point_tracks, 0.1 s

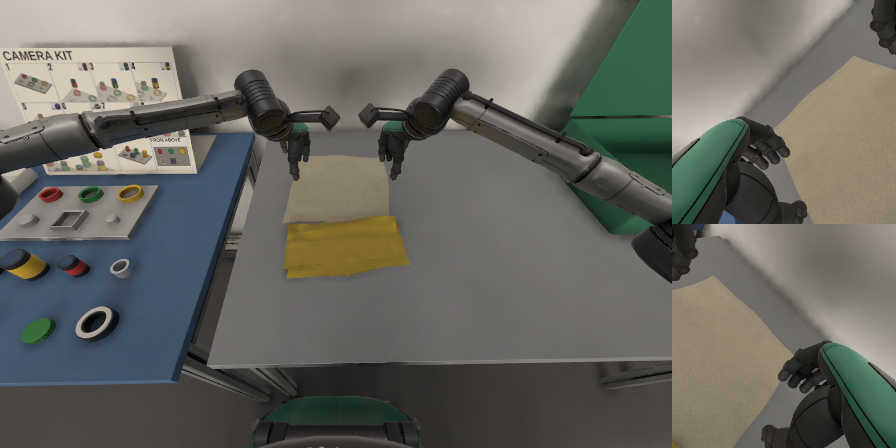R 122 -135 586, 0 64 77, -16 -76 63, 51, tips 15 14 124, 21 80 125, 4 80 125, -13 81 122, -27 83 110. L -84 -135 588, -2 63 78, -15 77 -62, 51, tips 15 -14 125, 21 -80 126, 4 -80 126, -13 -81 122, -28 -83 110. Base. Head 0 43. Camera 476, 0 -63 -78
0: (398.0, 113.6, 0.493)
1: (392.8, 174.1, 0.564)
2: (383.9, 154.9, 0.608)
3: (0.015, 0.014, 0.124)
4: (0.021, 0.080, 0.125)
5: (0.004, 0.080, 0.125)
6: (-0.013, 0.081, 0.122)
7: (-0.027, 0.083, 0.110)
10: (292.8, 114.4, 0.495)
11: (294.7, 174.4, 0.566)
12: (302.3, 155.1, 0.610)
13: (0.015, -0.014, 0.125)
14: (0.021, -0.080, 0.126)
15: (0.004, -0.080, 0.126)
16: (-0.013, -0.081, 0.122)
17: (-0.028, -0.083, 0.110)
base: (0.000, 0.000, 0.000)
head: (0.001, 0.750)

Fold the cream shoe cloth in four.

0: (398.1, 113.6, 0.493)
1: (392.9, 174.2, 0.563)
2: (383.9, 154.9, 0.608)
4: (0.021, 0.081, 0.125)
5: (0.004, 0.081, 0.125)
6: (-0.013, 0.080, 0.122)
10: (292.8, 114.4, 0.494)
11: (294.7, 174.5, 0.566)
12: (302.3, 155.1, 0.610)
base: (0.005, 0.001, -0.001)
head: (0.002, 0.750)
